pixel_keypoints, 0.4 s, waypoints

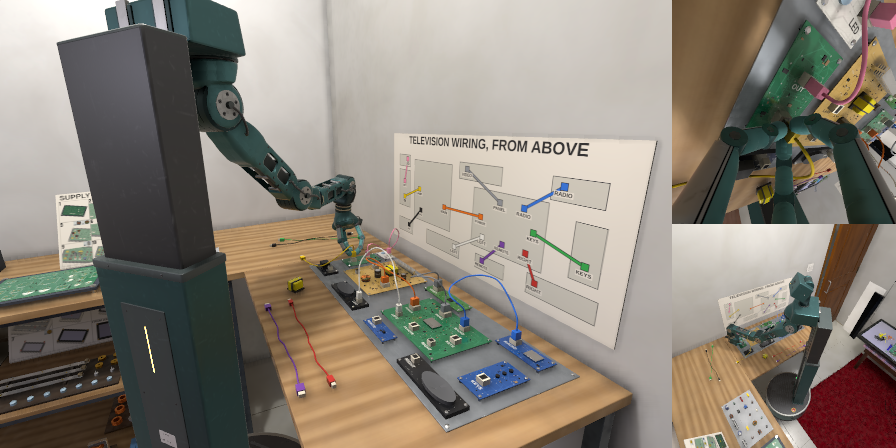R 57 100 1250, 21 94 -25, 30 -31 -90, 7, tips 0 -5 150, 14 8 151, -12 7 151. Base. Camera 1294, -5 -96 -28

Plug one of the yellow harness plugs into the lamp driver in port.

R509498497514548504517545496t500502499i465482471m534480470
